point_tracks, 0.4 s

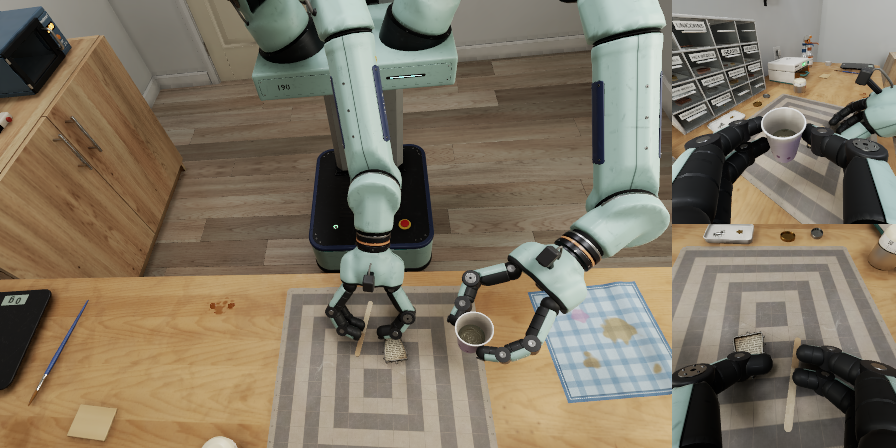R 63 209 738, -1 96 29, -97 -7 21, 25, tips 0 -25 159, 15 23 160, -15 21 159. L 212 165 597, -75 65 9, -51 -66 55, 41, tips 0 33 176, 15 -31 178, -15 -30 178. Camera 744, -14 -57 -81
0: (370.8, 275.4, 0.702)
1: (380.4, 335.3, 0.733)
2: (356.9, 332.2, 0.742)
3: (0.000, -0.025, 0.159)
4: (0.015, 0.023, 0.160)
5: (-0.015, 0.021, 0.159)
10: (537.2, 281.1, 0.586)
11: (460.5, 315.6, 0.613)
12: (488.7, 348.2, 0.580)
13: (0.000, 0.033, 0.176)
14: (0.015, -0.031, 0.178)
15: (-0.015, -0.030, 0.178)

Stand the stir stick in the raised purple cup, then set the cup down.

0: (363.4, 257.6, 0.728)
1: (373.5, 316.3, 0.758)
2: (349.4, 313.2, 0.769)
5: (-0.015, 0.027, 0.163)
10: (537.1, 281.3, 0.586)
11: (461.3, 316.8, 0.612)
12: (487.6, 347.2, 0.581)
13: (0.000, 0.031, 0.176)
14: (0.015, -0.029, 0.178)
15: (-0.015, -0.029, 0.178)
